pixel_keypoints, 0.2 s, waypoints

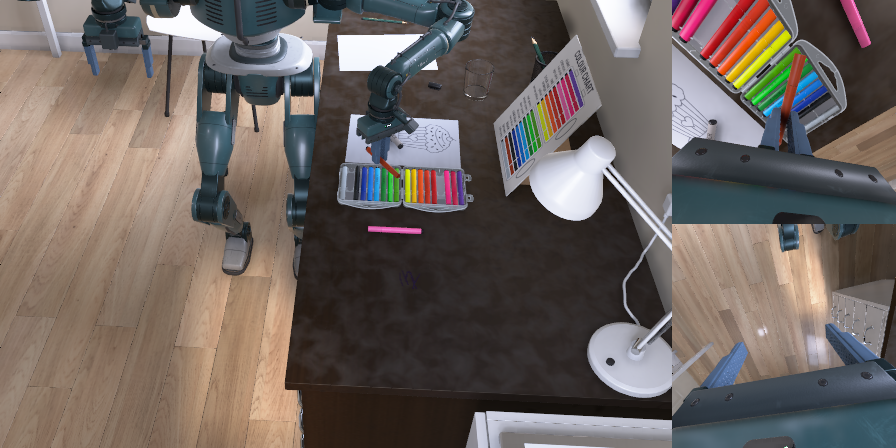R -472 -341 1600, -1 71 70, 100 5 -3, 110. L 105 -161 1737, -1 72 69, -84 37 -40, 11. Base. Camera 1937, 1 -72 -70

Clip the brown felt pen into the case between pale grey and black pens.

R276196501258268500316271500 L532337503525399505535397501 B500500500
